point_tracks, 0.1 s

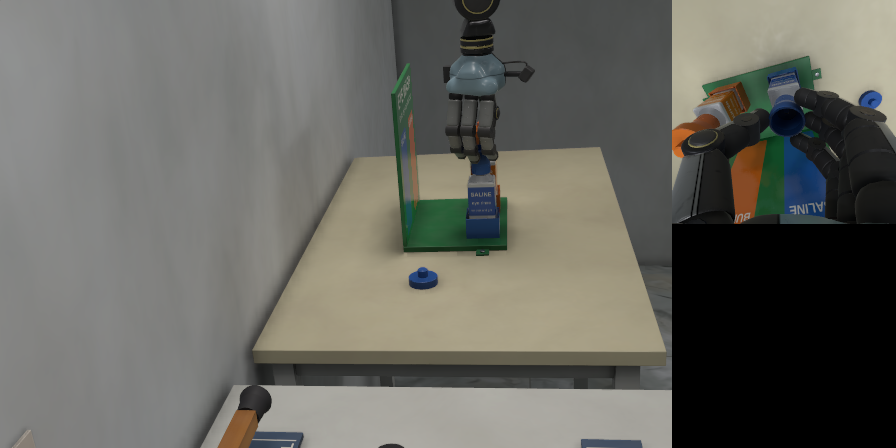R 271 -146 1631, 9 93 36, -47 36 -81, 38, tips 0 -28 175, 30 20 176, 0 33 179, -30 20 176. Base. Camera 1465, -10 -93 -36
0: (477.1, 82.0, 1.588)
1: (484.5, 140.8, 1.654)
2: (474.2, 149.6, 1.607)
3: (0.000, -0.028, 0.175)
4: (0.030, 0.020, 0.176)
5: (0.000, 0.033, 0.179)
6: (-0.030, 0.020, 0.176)
base: (0.000, 0.000, 0.000)

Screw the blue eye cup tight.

0: (477.6, 83.0, 1.586)
1: (488.5, 143.3, 1.640)
2: (472.2, 149.0, 1.617)
3: (0.000, -0.016, 0.171)
5: (0.000, 0.019, 0.176)
